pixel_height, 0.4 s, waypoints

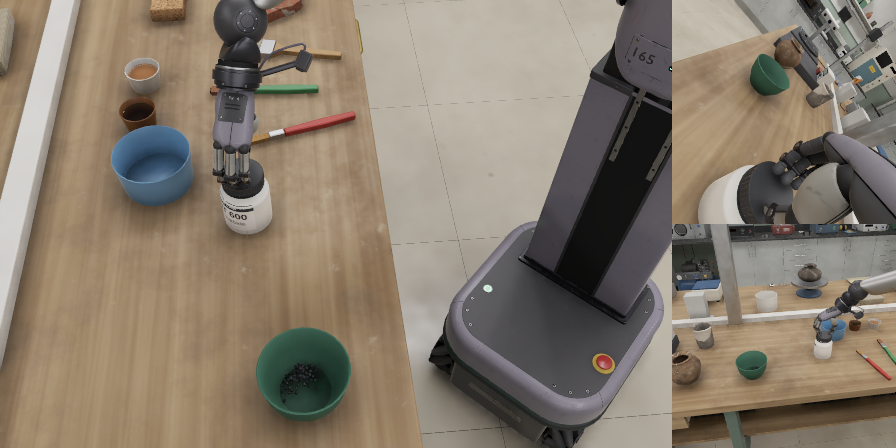R -132 753 665, -2 100 -2, -15 -2 -99, 23, tips 7 22 102, 18 57 104, 3 57 104, -10 61 102. Camera 865, 0 80 60, 100 1 0

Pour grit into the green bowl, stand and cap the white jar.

R247177087501509498503t506499502i500502501m500503501r500500500
